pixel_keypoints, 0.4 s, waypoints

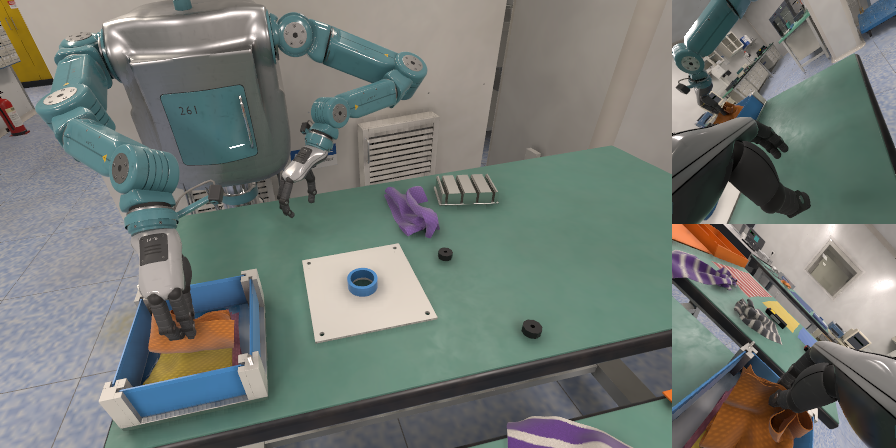R -205 141 513, 12 88 46, 21 43 -88, 0, tips 16 38 126, 19 53 126, 4 49 127. L -86 -47 881, 3 85 52, 64 -41 65, 63, tips 15 -8 124, 21 -85 125, 4 -86 125. Base. Camera 503, -8 -81 -57

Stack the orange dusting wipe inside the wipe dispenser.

R325539504354641508351663487t499487499i503516500m500521500 L459398500476459502450480497t500500501i500500501m500499500
